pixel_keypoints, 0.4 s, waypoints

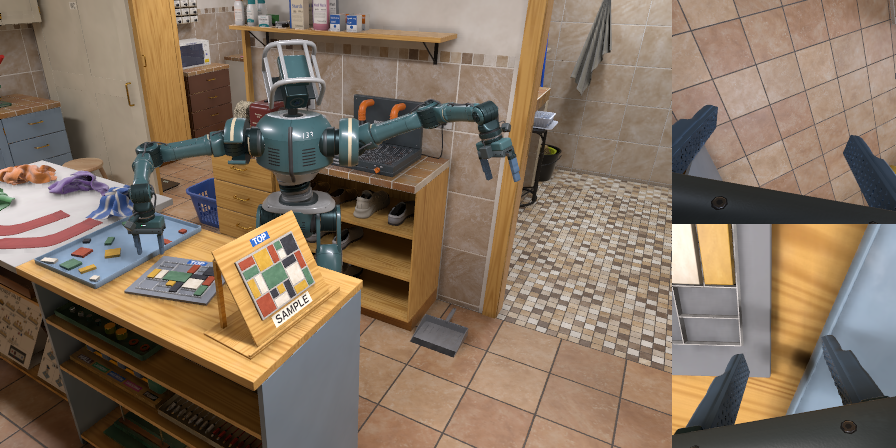R -626 90 1739, 0 90 44, -100 1 -1, 64. L 521 -148 1612, 34 90 28, 43 12 -90, 110. Base. Camera 1756, 0 -90 -44

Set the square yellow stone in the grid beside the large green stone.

R272481533293525538264530526 L654374500 B500500500
